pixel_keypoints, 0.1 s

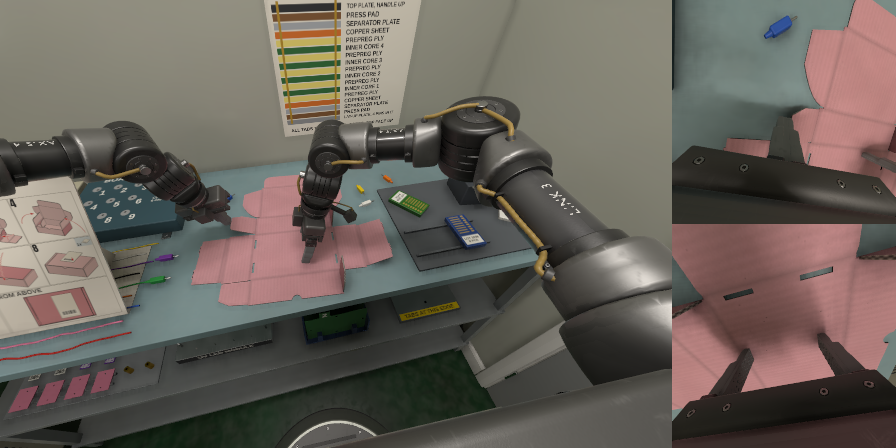R -80 51 668, -25 68 68, 13 72 -68, 90. L -299 -11 693, 17 40 90, 96 -25 -7, 0. Base. Head -10 47. Camera 539, 0 -68 -73

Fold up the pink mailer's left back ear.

R477483512468507513470559506 L363455501402484493394490498 B500500500
